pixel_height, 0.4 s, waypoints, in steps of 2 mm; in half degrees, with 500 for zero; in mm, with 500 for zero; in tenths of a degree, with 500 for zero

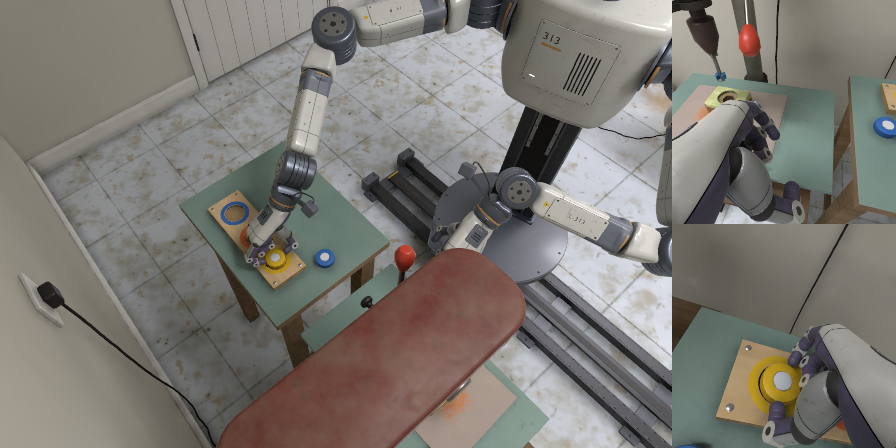R -165 997 548, 13 96 -24, -88 0 -48, 28, tips 16 17 107, 16 76 108, 6 45 63, -10 42 56, -22 42 50. L 170 922 516, -54 82 20, 35 0 94, 33, tips 15 -14 109, 16 -80 109, 6 -44 74, -10 -40 66, -22 -40 59. Base. Camera 1734, -2 84 54, 100 3 0

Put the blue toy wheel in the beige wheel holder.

R279252381499500500504t499497502i500503502m500499506r500499504l500499503 L428252406500501500501t501500500m500500500r500500500l500500500
